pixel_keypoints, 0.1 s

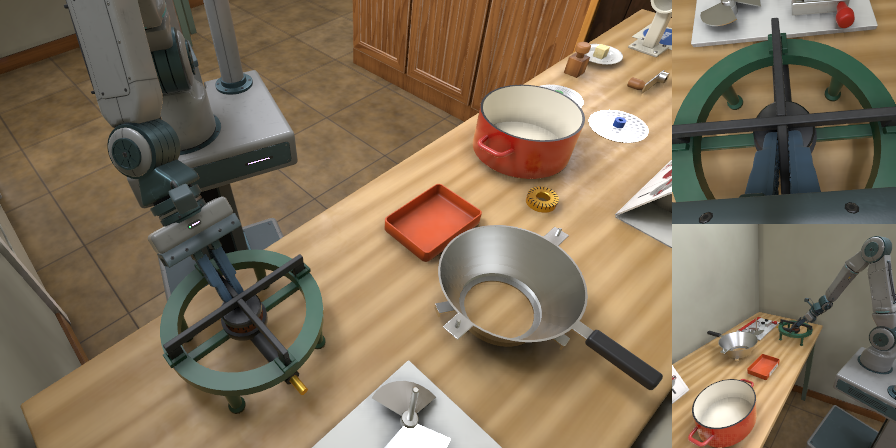R -150 93 666, 45 87 21, -76 50 -42, 8. Camera 657, -4 -68 -73

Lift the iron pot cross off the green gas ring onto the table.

R349482492399587490386599495
